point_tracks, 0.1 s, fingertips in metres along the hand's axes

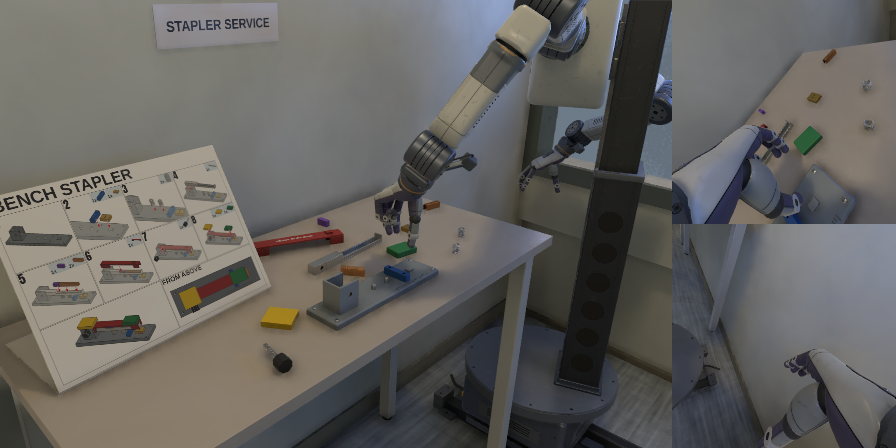R 710 -124 1961, 0 93 38, -98 -7 16, 96, tips 15 -12 123, 21 106 124, 4 106 125, -13 107 122, -28 104 102. L 136 22 1163, -1 93 38, 40 35 -85, 59, tips 15 -10 124, 23 -84 126, 7 -85 126, -10 -40 66, -22 -39 60. Base. Camera 1339, 0 -93 -38
0: (543.8, 154.0, 1.916)
1: (556.3, 188.5, 1.952)
2: (521.6, 186.6, 1.970)
3 thumb: (0.015, -0.012, 0.123)
4 index: (0.021, 0.106, 0.124)
5 middle: (0.004, 0.106, 0.125)
6 ring: (-0.013, 0.107, 0.122)
7 little: (-0.028, 0.104, 0.102)
10: (404.0, 178.0, 1.118)
11: (410.7, 240.6, 1.130)
12: (391.7, 226.7, 1.197)
13 thumb: (0.015, -0.010, 0.124)
14 index: (0.023, -0.084, 0.126)
15 middle: (0.007, -0.085, 0.126)
16 ring: (-0.010, -0.040, 0.066)
17 little: (-0.022, -0.039, 0.060)
base: (0.000, 0.000, 0.000)

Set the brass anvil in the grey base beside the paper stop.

10: (406.3, 169.5, 1.159)
11: (408.1, 230.1, 1.171)
12: (399.1, 217.2, 1.238)
13 thumb: (0.015, -0.013, 0.124)
14 index: (0.023, -0.082, 0.126)
15 middle: (0.007, -0.082, 0.126)
17 little: (-0.021, -0.039, 0.060)
